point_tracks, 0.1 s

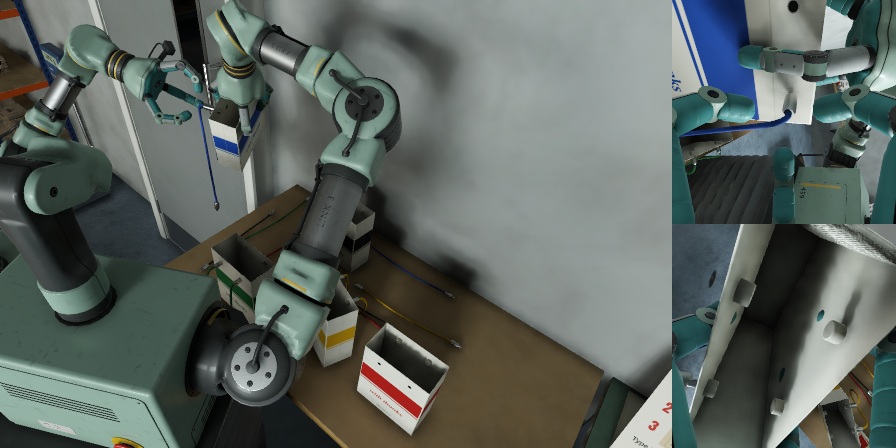R -197 -237 921, -14 34 93, 91 41 -1, 66, tips 0 -49 146, 33 18 146, -29 23 145. L -283 -246 881, 89 44 11, 41 -68 -61, 48, tips 0 32 132, 27 -16 133, -28 -16 133. Base. Camera 1801, 6 -73 -68
0: (239.9, 76.2, 0.809)
1: (225.3, 104.9, 0.921)
2: (261.7, 121.1, 0.920)
3: (0.000, -0.049, 0.146)
4: (0.033, 0.018, 0.146)
5: (-0.029, 0.023, 0.145)
10: (142.9, 75.9, 0.868)
11: (201.2, 89.2, 0.860)
12: (194.3, 117.2, 0.902)
13: (0.000, 0.032, 0.132)
14: (0.027, -0.016, 0.133)
15: (-0.028, -0.016, 0.133)
base: (0.000, 0.000, 0.000)

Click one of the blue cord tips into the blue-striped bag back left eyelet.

0: (240.0, 76.2, 0.809)
1: (228.5, 106.2, 0.921)
2: (258.8, 119.7, 0.920)
3: (0.000, -0.037, 0.145)
4: (0.033, 0.012, 0.145)
5: (-0.027, 0.013, 0.144)
10: (142.8, 75.8, 0.868)
11: (200.9, 90.2, 0.862)
12: (194.5, 116.0, 0.900)
13: (0.000, 0.028, 0.132)
14: (0.024, -0.014, 0.133)
15: (-0.024, -0.014, 0.133)
